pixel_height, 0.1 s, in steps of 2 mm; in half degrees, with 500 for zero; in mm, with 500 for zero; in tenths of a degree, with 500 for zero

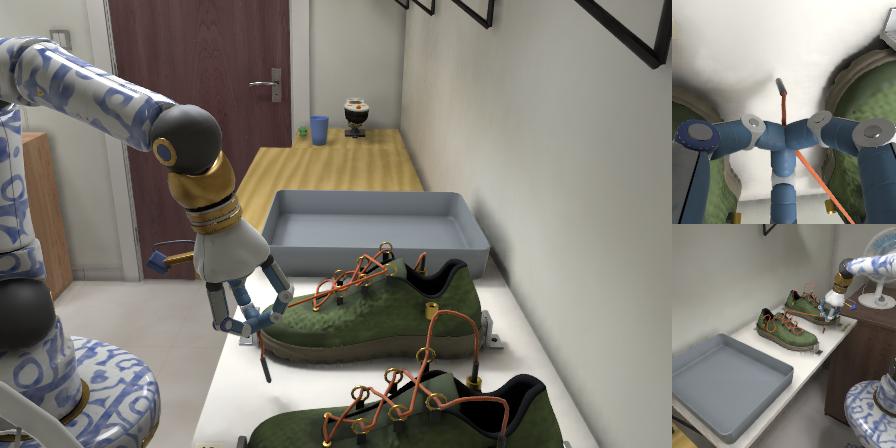R -93 388 623, 26 96 6, 52 -20 83, 0, tips 0 -4 134, 6 4 133, -7 3 134. Base. Camera 1567, 0 37 93, 100 -1 0

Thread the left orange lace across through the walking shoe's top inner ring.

R257325590500500500511t500514488i481489483m520489482 B500500500
